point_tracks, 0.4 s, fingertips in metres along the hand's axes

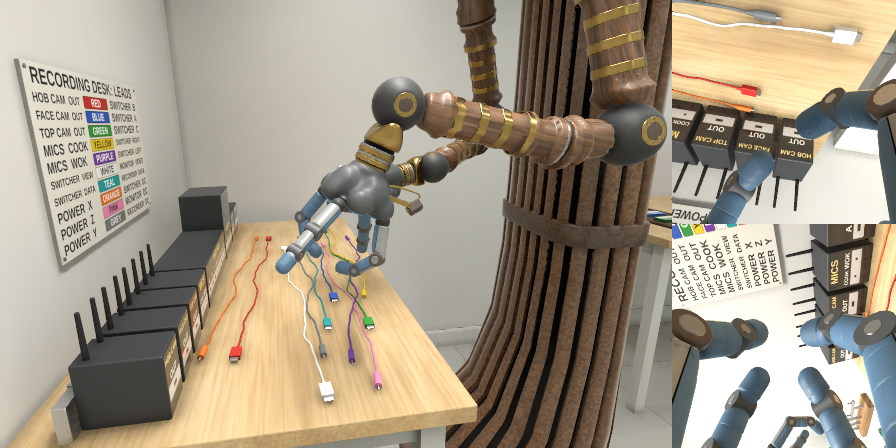R -5 -75 978, -92 27 -27, 38 71 -59, 44, tips 0 -32 179, 32 0 179, 0 32 179, -32 0 179. L -16 67 678, -40 89 22, 81 45 -37, 32, tips 0 26 163, 146 0 157, 0 -26 162, -146 0 157. Base. Camera 436, -3 -97 -25
0: (377.0, 180.7, 1.010)
1: (328.3, 183.7, 0.996)
2: (338.1, 201.2, 0.959)
3 thumb: (0.000, -0.032, 0.179)
4 index: (0.032, 0.000, 0.179)
5 middle: (0.000, 0.032, 0.179)
6 ring: (-0.032, 0.000, 0.179)
10: (354.5, 198.6, 0.652)
11: (338.3, 270.2, 0.669)
12: (313.5, 255.2, 0.688)
13 thumb: (0.000, 0.026, 0.163)
14 index: (0.146, 0.000, 0.157)
15 middle: (0.000, -0.026, 0.162)
16 ring: (-0.146, 0.000, 0.157)
base: (0.000, 0.000, 0.000)

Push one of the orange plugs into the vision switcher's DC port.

0: (381.4, 182.5, 1.027)
1: (334.6, 185.2, 0.998)
2: (346.2, 203.6, 0.967)
3 thumb: (0.000, -0.031, 0.179)
10: (354.5, 198.5, 0.652)
11: (338.4, 270.1, 0.668)
12: (313.5, 255.1, 0.688)
15 middle: (0.000, -0.026, 0.163)
